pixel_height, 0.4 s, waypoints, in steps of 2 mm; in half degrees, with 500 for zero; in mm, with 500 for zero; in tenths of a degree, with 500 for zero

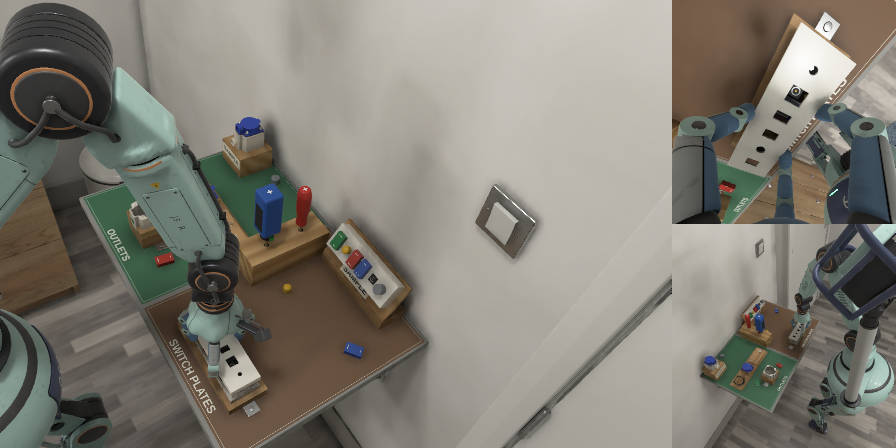R -90 914 500, -1 100 1, -82 0 -58, 73, tips 0 -44 147, 38 24 147, -38 24 147. Base. Camera 1776, 10 74 66, 99 -14 0

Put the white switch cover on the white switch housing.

R215347426500500500485t500526493i485480495m515480495
